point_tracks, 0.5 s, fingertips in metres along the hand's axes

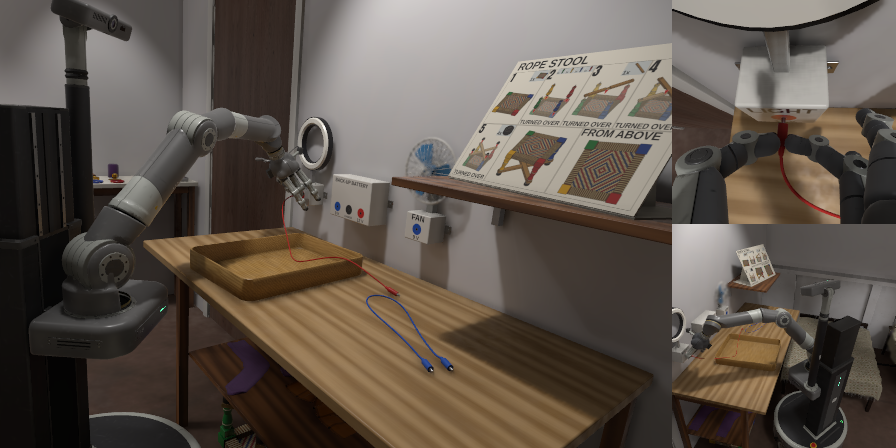R -149 -113 1701, 33 74 59, 61 32 -73, 4, tips 0 -17 159, 30 95 176, 0 11 161, -30 94 176. Base. Camera 439, 8 -97 -22
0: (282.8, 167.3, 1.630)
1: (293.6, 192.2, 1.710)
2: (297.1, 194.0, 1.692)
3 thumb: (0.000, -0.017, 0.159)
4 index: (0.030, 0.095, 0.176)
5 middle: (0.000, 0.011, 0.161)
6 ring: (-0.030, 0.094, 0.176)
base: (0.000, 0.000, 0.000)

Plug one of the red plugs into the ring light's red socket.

0: (287.2, 169.6, 1.618)
1: (295.4, 192.2, 1.710)
2: (298.1, 194.7, 1.697)
3 thumb: (0.000, 0.003, 0.145)
4 index: (0.030, 0.094, 0.176)
5 middle: (0.000, -0.019, 0.139)
